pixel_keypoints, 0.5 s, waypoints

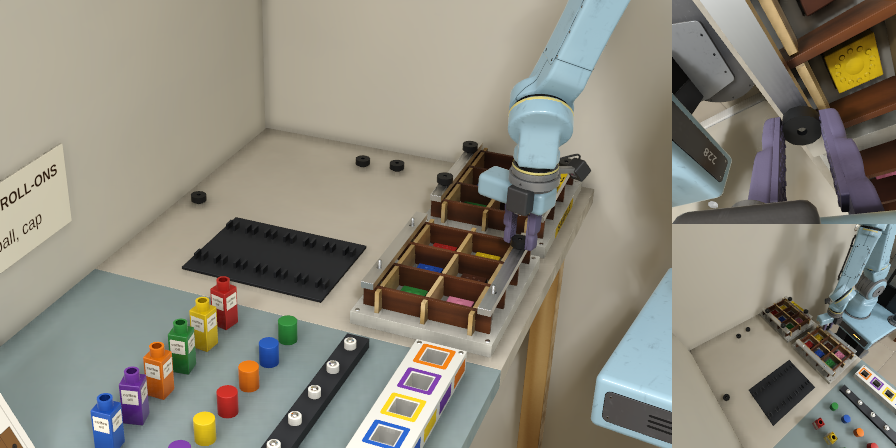R 270 22 1579, -1 88 48, -76 -32 56, 23. Camera 855, 1 -88 -48

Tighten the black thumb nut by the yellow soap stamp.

R687411499679530501681520496
